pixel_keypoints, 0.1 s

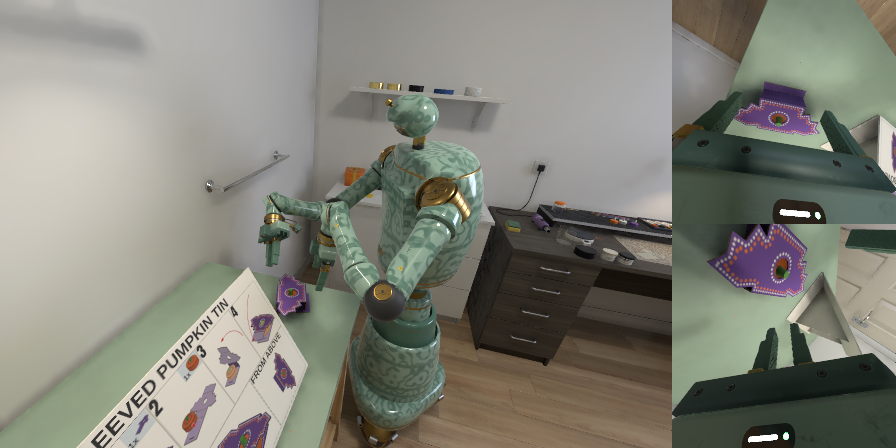R -202 119 944, 3 91 -41, 72 -31 -62, 19. L -57 160 935, -27 88 39, 14 44 -89, 110. Base. Camera 657, 7 -90 -43

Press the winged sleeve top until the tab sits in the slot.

done
